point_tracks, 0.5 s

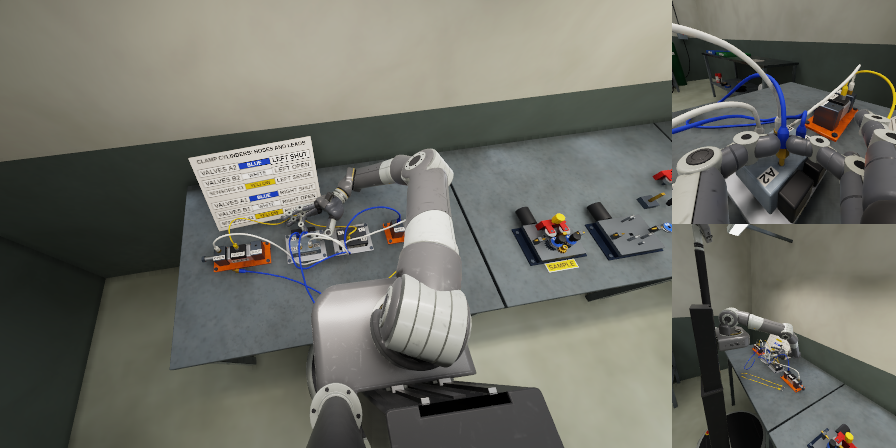R -106 36 999, -63 74 -22, -77 -57 30, 6, tips 0 -16 158, 30 95 177, 0 12 161, -30 94 176. Base. Head -7 62. Camera 981, 0 -47 -88
0: (327.0, 208.6, 1.025)
1: (308.4, 234.9, 0.995)
2: (303.2, 230.8, 1.003)
3: (0.000, -0.016, 0.158)
4: (0.030, 0.095, 0.177)
5: (0.000, 0.012, 0.161)
6: (-0.030, 0.094, 0.176)
base: (0.000, 0.000, 0.000)
head: (-0.127, 1.082)

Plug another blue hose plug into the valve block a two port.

0: (328.0, 208.9, 1.033)
1: (309.0, 234.4, 1.004)
2: (305.0, 231.2, 1.010)
3: (0.000, -0.008, 0.153)
5: (0.000, 0.000, 0.154)
head: (-0.130, 1.081)
